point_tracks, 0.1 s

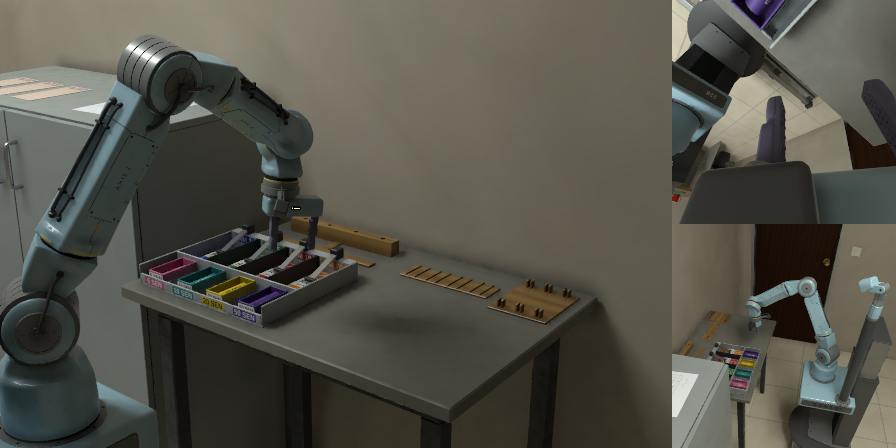R -108 33 1637, -9 97 24, 95 1 31, 60. Base. Camera 724, -1 -95 -32
0: (280.5, 176.6, 1.608)
1: (254.1, 241.2, 1.624)
2: (296.6, 241.4, 1.649)
base: (0.000, 0.000, 0.000)

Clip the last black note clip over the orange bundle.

0: (278.2, 179.8, 1.607)
1: (252.2, 244.7, 1.621)
2: (295.1, 244.9, 1.645)
